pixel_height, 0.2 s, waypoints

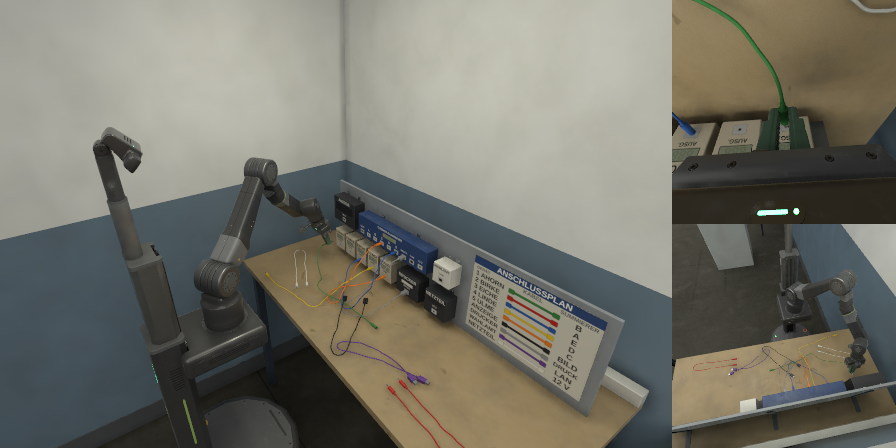R -67 958 1703, 31 93 20, -55 1 83, 10. Base. Camera 1053, -1 45 89, 100 3 0

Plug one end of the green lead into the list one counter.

R329243070500500501490 B500500500
